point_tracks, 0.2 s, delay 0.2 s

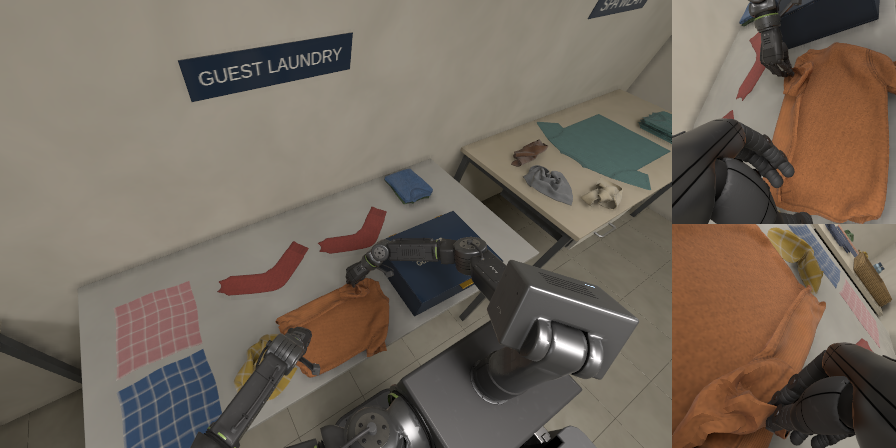R 72 235 1201, -10 55 83, -87 36 -34, 0, tips 13 38 105, 19 44 106, 3 40 105, -10 38 103, -23 39 92. L -96 364 878, -9 73 68, -27 64 -72, 31, tips 13 -18 104, 18 -61 105, 3 -61 105, -11 -62 102, -23 -63 91. Base. Camera 1116, 5 -64 -77
0: (358.0, 269.8, 1.102)
1: (355.4, 281.6, 1.205)
2: (351.0, 283.7, 1.198)
3: (0.013, 0.038, 0.105)
4: (0.019, 0.044, 0.106)
5: (0.003, 0.040, 0.105)
6: (-0.010, 0.038, 0.103)
7: (-0.023, 0.039, 0.092)
10: (302.3, 328.8, 0.797)
11: (298.7, 357.9, 0.860)
12: (304.8, 341.3, 0.896)
13: (0.013, -0.018, 0.104)
14: (0.018, -0.061, 0.105)
15: (0.003, -0.061, 0.105)
16: (-0.011, -0.062, 0.102)
17: (-0.023, -0.063, 0.091)
base: (0.000, 0.000, 0.000)

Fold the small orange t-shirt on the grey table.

0: (370.0, 281.5, 1.062)
1: (362.4, 285.2, 1.176)
2: (357.9, 287.3, 1.170)
3: (0.021, 0.084, 0.071)
4: (0.013, 0.014, 0.088)
5: (0.004, 0.028, 0.097)
6: (-0.010, 0.039, 0.103)
10: (302.4, 328.8, 0.797)
11: (298.7, 357.9, 0.860)
12: (304.8, 341.3, 0.896)
17: (-0.023, -0.064, 0.091)
